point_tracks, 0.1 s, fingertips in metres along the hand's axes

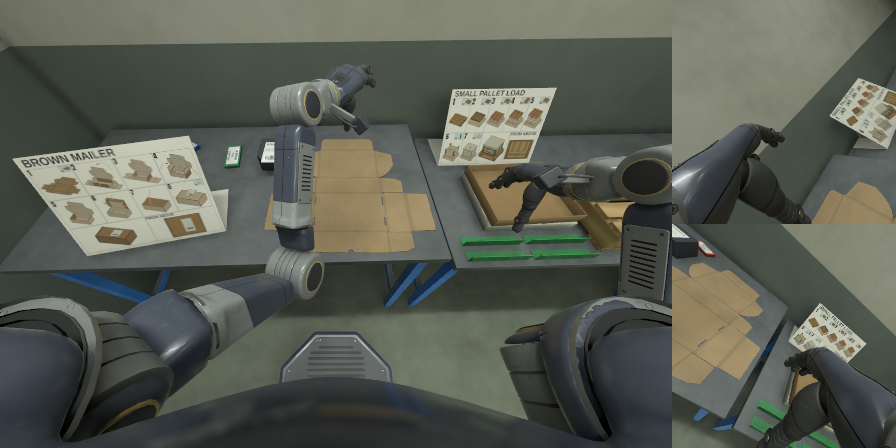R 376 -44 494, 0 54 84, 0 -84 54, 96, tips 15 -12 123, 21 106 124, 4 106 125, -13 107 122, -28 104 102. L 56 -295 554, 27 -3 96, -47 87 16, 96, tips 15 12 123, 23 -106 124, 6 -106 125, -10 -40 66, -21 -38 60. Base. Head 0 57. Camera 648, 0 -54 -84
0: (548.8, 161.3, 0.393)
1: (516.7, 225.6, 0.463)
2: (495.0, 183.7, 0.526)
3 thumb: (0.015, -0.012, 0.123)
4 index: (0.021, 0.106, 0.124)
5 middle: (0.004, 0.106, 0.125)
6 ring: (-0.013, 0.107, 0.122)
7 little: (-0.028, 0.104, 0.102)
10: (346.9, 74.7, 0.439)
11: (346.3, 125.9, 0.564)
12: (369.0, 81.2, 0.545)
13 thumb: (0.015, 0.012, 0.123)
14 index: (0.023, -0.106, 0.124)
15 middle: (0.006, -0.106, 0.125)
16 ring: (-0.010, -0.040, 0.066)
17 little: (-0.021, -0.038, 0.060)
base: (0.000, 0.000, 0.000)
head: (-0.001, 1.000)

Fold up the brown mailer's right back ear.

0: (548.8, 161.3, 0.394)
1: (516.6, 225.6, 0.463)
2: (494.9, 183.7, 0.526)
10: (353.4, 79.2, 0.461)
11: (357.4, 125.6, 0.586)
12: (380.6, 80.8, 0.555)
16 ring: (-0.010, -0.040, 0.067)
